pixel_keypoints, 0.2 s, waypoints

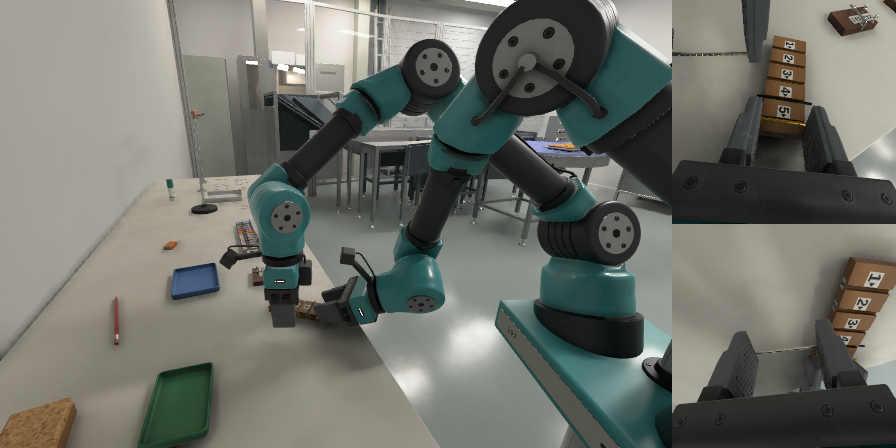R -90 155 563, 0 94 35, -2 -35 94, 54. L -19 165 620, -88 29 37, 27 -34 90, 39. Camera 396, 1 -94 -35

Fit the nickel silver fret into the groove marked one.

R436519616432615618445588596 L545602502493610493486632507
